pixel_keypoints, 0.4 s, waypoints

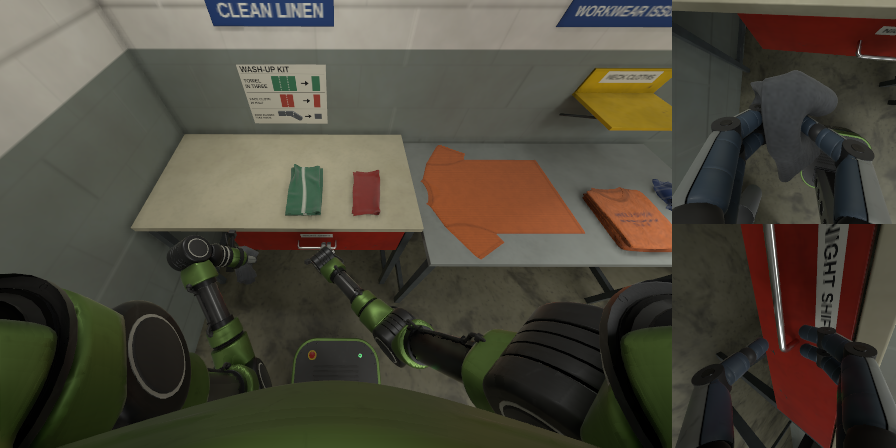R -42 126 1022, 1 -30 95, 0 -95 -30, 34, tips 0 -26 145, 12 24 146, -12 25 146. L -333 127 782, -18 22 96, 98 6 17, 11, tips 0 21 144, 12 -8 145, -12 -6 145. Base. Camera 1707, 0 -54 -84

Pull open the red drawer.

R489550562490540554490525555t500500500i500500500m500500500 L392551505404555502398554504t500480492i500516493m500514493 B500500500
